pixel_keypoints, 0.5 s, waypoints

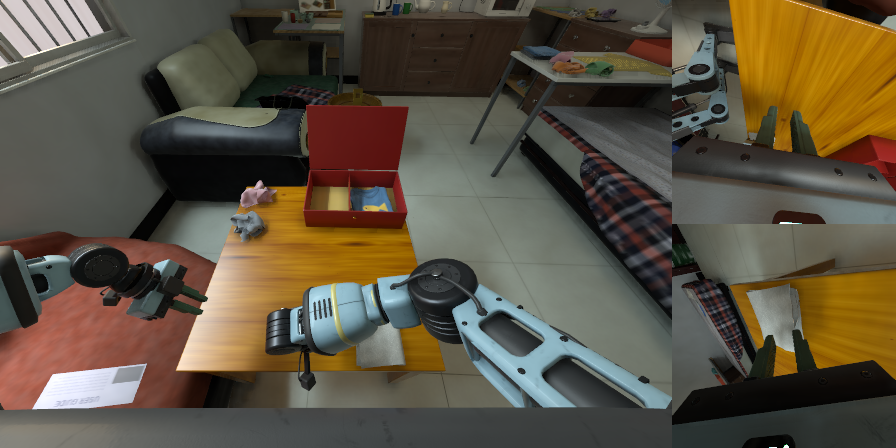R 41 294 573, 70 38 61, -71 47 53, 25. L -329 193 536, 42 59 69, 1 -76 65, 20. Base. Head 0 50. Camera 1226, 0 -64 -77

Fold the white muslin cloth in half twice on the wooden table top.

R499648440532658477513663469 L313589500 B500500500
